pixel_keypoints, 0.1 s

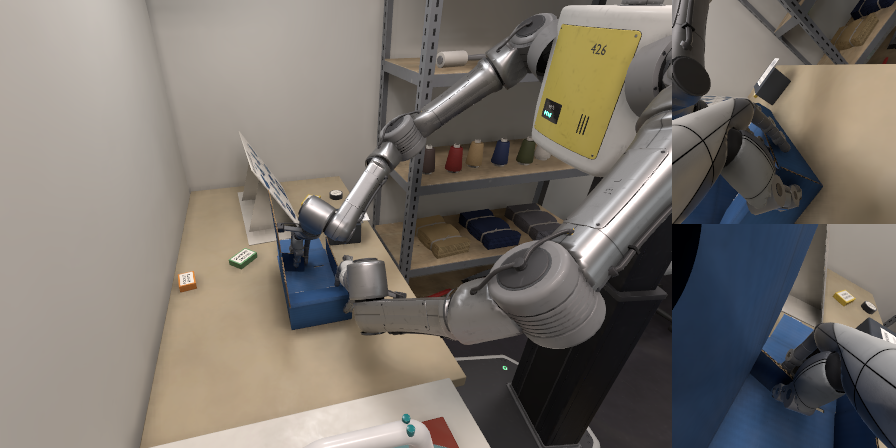R -117 114 1103, -14 91 40, -22 -42 88, 0, tips 18 45 133, 27 60 137, 6 57 134, -11 52 129. L 31 186 945, -23 72 65, -2 67 -75, 89, tips 13 -16 133, 20 -77 135, 4 -165 110, -12 -92 135. Base. Camera 700, 0 -86 -51

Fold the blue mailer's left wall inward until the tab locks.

R464504502460561501459556501t508521491i495480492m500496498r500497498 L521559511510632504510588503t500498500i500501500m500501500r500500500 B500500500
